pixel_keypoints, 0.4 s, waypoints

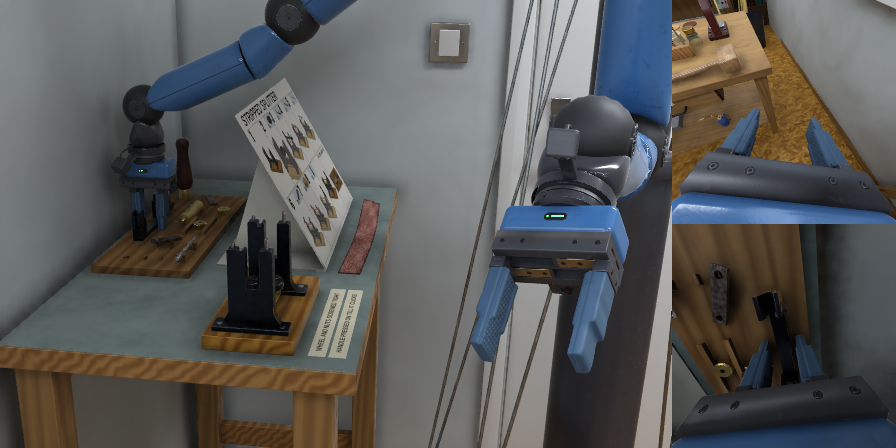R -352 -4 1509, -2 95 32, -99 -6 11, 34. L 151 93 609, -37 78 -51, -82 -1 58, 66. Base. Camera 514, 1 -95 -32

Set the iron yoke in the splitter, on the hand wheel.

R312405500320496501310495499 L727499500 B500500500
